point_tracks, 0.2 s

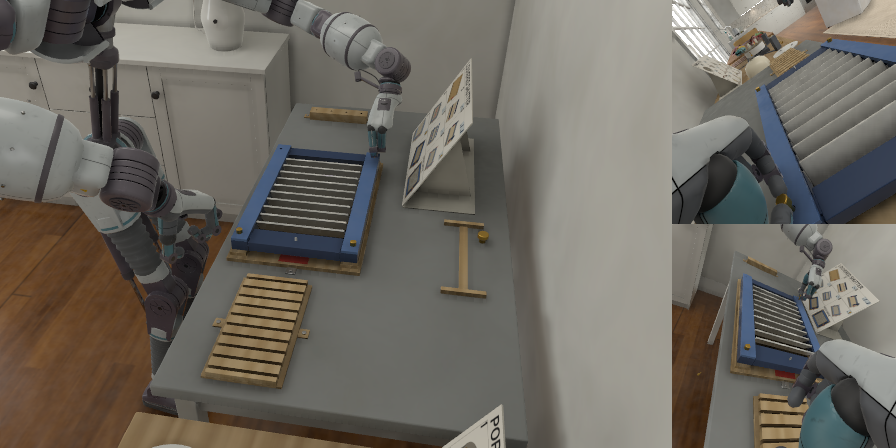R -275 48 1193, -1 81 59, 61 -46 64, 29, tips 24 24 134, 24 93 136, 9 55 93. L 116 -197 1740, -1 85 53, 17 -52 84, 2, tips 24 -41 132, 28 -70 135, 9 -56 78. Base. Camera 1736, 0 -81 -59
0: (184.9, 196.2, 1.122)
1: (183.5, 254.0, 1.177)
2: (202.8, 241.5, 1.208)
3: (0.024, 0.024, 0.134)
4: (0.024, 0.093, 0.136)
5: (0.009, 0.055, 0.093)
10: (378.0, 113.5, 1.677)
11: (376.3, 151.9, 1.750)
12: (375.4, 155.1, 1.731)
13: (0.024, -0.041, 0.132)
14: (0.028, -0.070, 0.135)
15: (0.009, -0.056, 0.078)
base: (0.000, 0.000, 0.000)

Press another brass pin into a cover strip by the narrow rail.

0: (185.1, 196.1, 1.122)
1: (183.8, 254.0, 1.177)
2: (203.1, 241.5, 1.208)
4: (0.025, 0.094, 0.135)
5: (0.009, 0.054, 0.092)
10: (377.9, 114.2, 1.679)
11: (376.2, 152.6, 1.751)
12: (375.4, 155.6, 1.734)
13: (0.026, -0.050, 0.129)
14: (0.029, -0.062, 0.131)
